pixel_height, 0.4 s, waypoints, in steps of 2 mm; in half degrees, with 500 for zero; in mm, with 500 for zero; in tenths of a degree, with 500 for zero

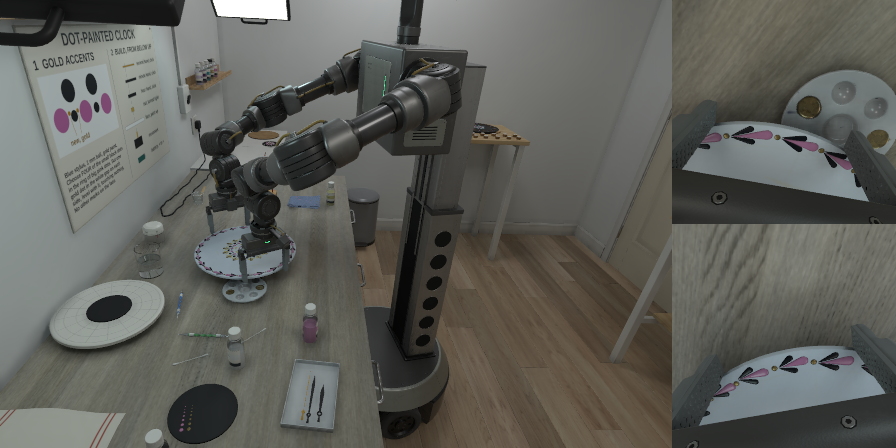R -326 632 1174, 0 100 2, 85 -1 52, 110. L -167 633 916, 1 100 -2, -85 0 -52, 110. Base. Camera 1436, 2 46 89, 100 -5 0

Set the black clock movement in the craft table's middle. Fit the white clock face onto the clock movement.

R229227399498500500499 L264270400502500501500 B500500500
